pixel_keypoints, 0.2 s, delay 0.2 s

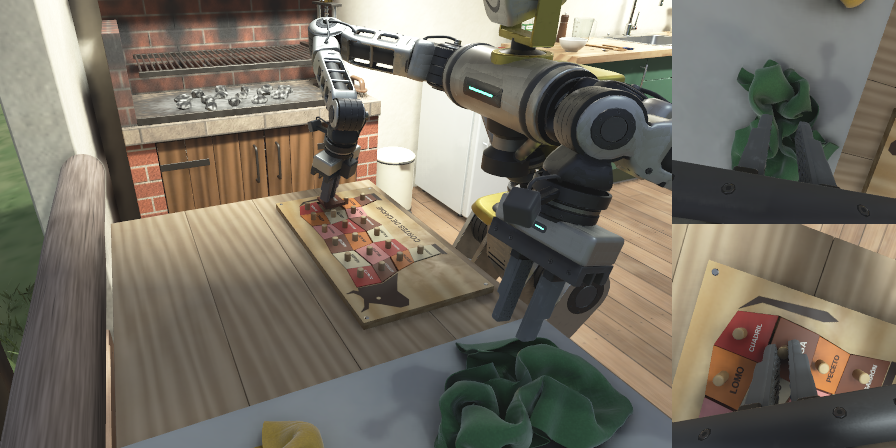R -18 -68 1094, -19 71 67, 58 -47 66, 11. L 189 100 505, -22 91 35, -44 -42 80, 25. Base. Camera 498, 0 -88 -47

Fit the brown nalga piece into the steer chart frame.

R500394502487461504493454499 L721484500 B500500500
